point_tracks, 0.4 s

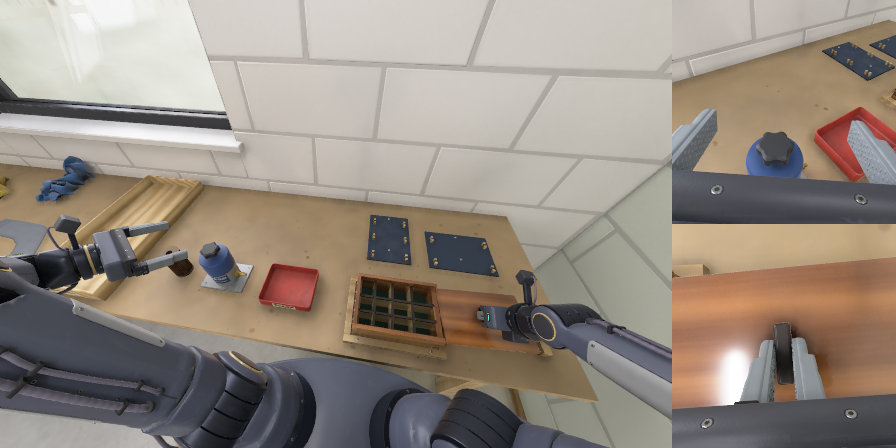R 390 239 581, 4 32 95, 99 7 -7, 13. L -393 38 534, 65 -24 72, 70 55 -45, 110. Base. Camera 671, 0 -68 -74
0: (519.7, 319.2, 0.467)
1: (478.8, 314.4, 0.582)
2: (492.2, 315.7, 0.580)
10: (99.6, 256.7, 0.448)
11: (181.1, 255.6, 0.505)
12: (160.8, 224.0, 0.564)
base: (0.000, 0.000, 0.000)

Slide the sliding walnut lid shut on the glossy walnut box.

0: (515.7, 318.4, 0.468)
1: (479.1, 314.1, 0.583)
2: (487.2, 315.2, 0.581)
10: (99.6, 256.6, 0.448)
11: (181.1, 255.6, 0.505)
12: (160.8, 224.0, 0.564)
